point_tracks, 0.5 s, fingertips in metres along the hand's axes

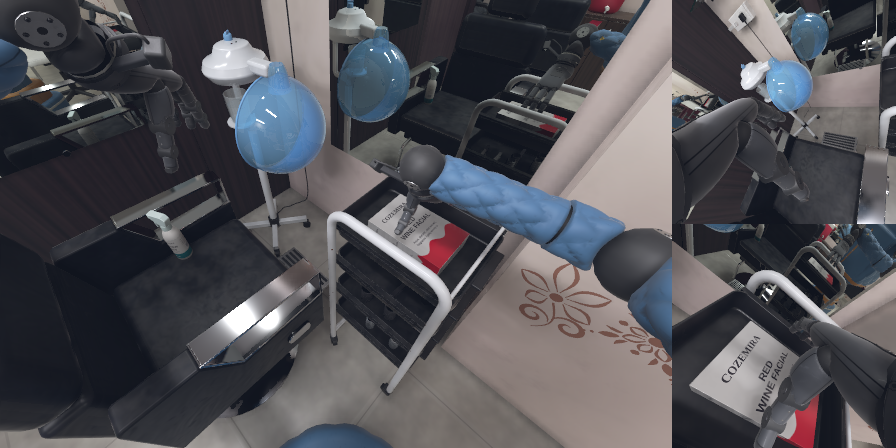R 191 -19 660, -4 69 72, 69 -50 52, 96, tips 17 -36 107, 32 130 106, 6 132 108, -21 131 104. L -235 -130 438, 0 66 75, 2 75 -66, 96, tips 17 13 122, 29 -106 123, 6 -107 125, -18 -107 121. Camera 817, 0 -66 -75
0: (431.6, 172.9, 0.574)
1: (402.9, 227.7, 0.630)
2: (429.7, 203.3, 0.691)
3 thumb: (0.017, -0.036, 0.107)
4 index: (0.032, 0.130, 0.106)
5 middle: (0.006, 0.132, 0.108)
6 ring: (-0.021, 0.131, 0.104)
10: (144.1, 53.0, 0.348)
11: (169.6, 161.9, 0.399)
12: (195.0, 120.0, 0.476)
13 thumb: (0.017, 0.013, 0.122)
14 index: (0.029, -0.106, 0.123)
15 middle: (0.006, -0.107, 0.125)
16 ring: (-0.018, -0.107, 0.121)

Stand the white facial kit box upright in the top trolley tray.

0: (428.2, 187.1, 0.602)
1: (400.9, 238.1, 0.659)
2: (427.1, 214.0, 0.719)
3 thumb: (0.017, -0.037, 0.106)
4 index: (0.032, 0.129, 0.107)
5 middle: (0.006, 0.131, 0.107)
6 ring: (-0.020, 0.131, 0.104)
10: (144.3, 53.0, 0.348)
11: (169.7, 161.9, 0.400)
12: (195.1, 120.0, 0.476)
